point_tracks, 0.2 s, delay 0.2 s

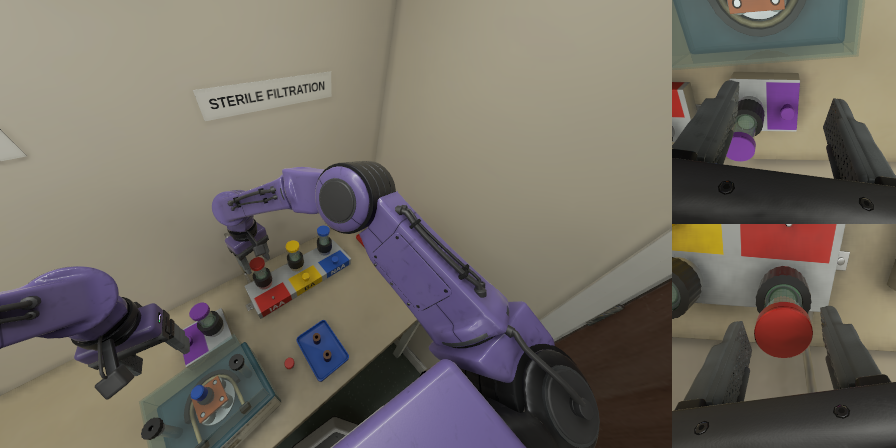R -237 112 667, 0 73 69, -63 53 -57, 56. L -327 244 418, 0 73 69, -89 31 -33, 68. Base. Camera 695, 0 -73 -69
0: (244.2, 232.7, 0.584)
1: (265.6, 253.0, 0.689)
2: (244.4, 269.0, 0.646)
10: (116.7, 327.6, 0.335)
11: (131.5, 366.0, 0.403)
12: (185.8, 342.3, 0.432)
base: (0.000, 0.000, 0.000)

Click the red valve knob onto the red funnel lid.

0: (249.0, 248.5, 0.518)
1: (267.4, 267.1, 0.625)
2: (251.3, 287.9, 0.578)
10: (116.6, 327.8, 0.335)
11: (131.4, 366.2, 0.403)
12: (185.7, 342.4, 0.432)
